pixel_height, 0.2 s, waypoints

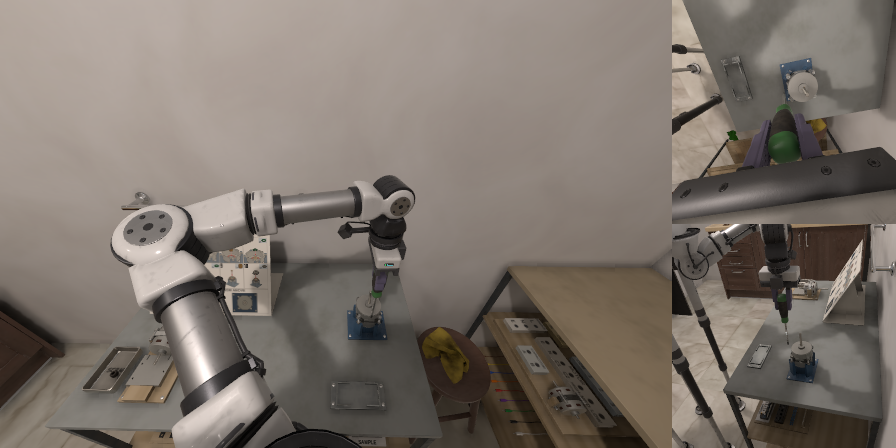R 101 424 361, 0 100 0, -2 0 100, 29. Base. Camera 707, 0 58 81, 100 0 0

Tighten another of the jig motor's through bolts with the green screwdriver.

R372277284500442500471 B500500500
